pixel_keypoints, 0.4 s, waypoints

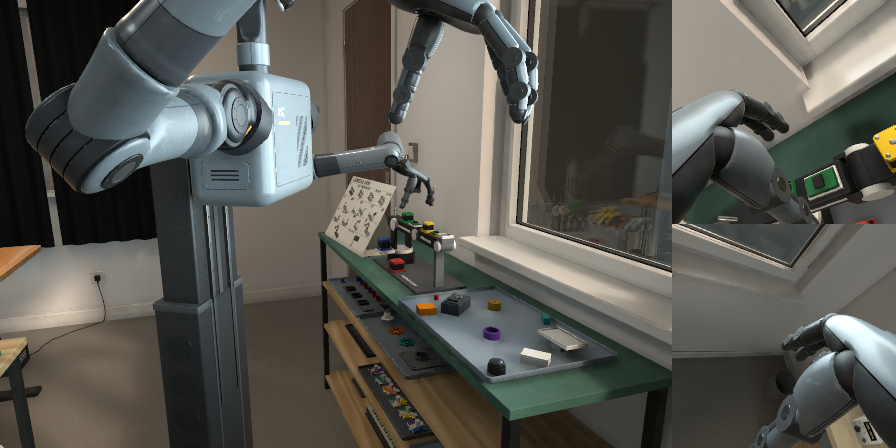R 116 -111 460, 3 98 21, 91 7 -42, 96, tips 17 -13 122, 29 106 123, 6 107 125, -18 107 121. L 268 -71 1569, 0 95 32, -90 14 -42, 91, tips 16 9 123, 28 -97 125, 6 -100 125, -13 -40 66. Base. Camera 515, -2 -98 -21

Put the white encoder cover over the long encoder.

R621135499t500500500 L594408467581467468602462464t500487501i498517500m500519500r500500500 B500500500
